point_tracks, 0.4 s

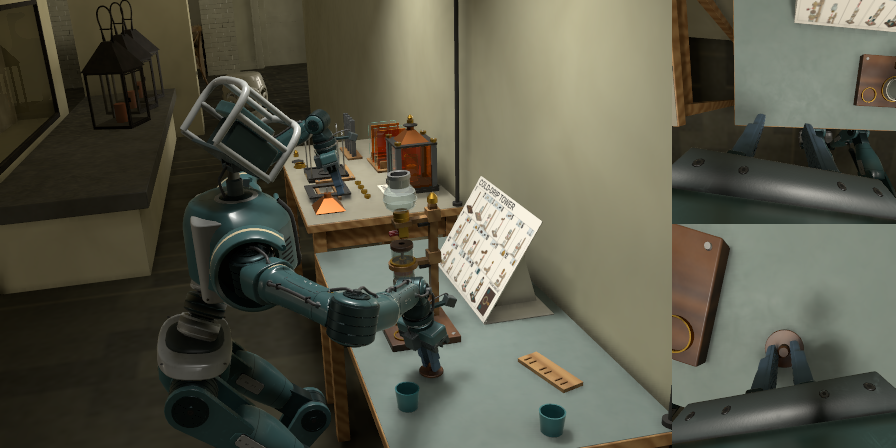R 217 317 1599, 26 83 49, 64 23 -73, 18. L 12 -109 2091, 31 89 34, 0 35 -93, 52. Base. Camera 897, -7 -93 -35
0: (419.1, 321.9, 1.540)
1: (423.8, 358.9, 1.613)
2: (436.2, 365.1, 1.584)
10: (326.3, 149.3, 2.051)
11: (339.1, 190.2, 2.058)
12: (338.9, 182.8, 2.125)
base: (0.000, 0.000, 0.000)

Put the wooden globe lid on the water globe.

0: (418.8, 319.9, 1.539)
1: (426.5, 358.5, 1.605)
2: (433.0, 361.8, 1.590)
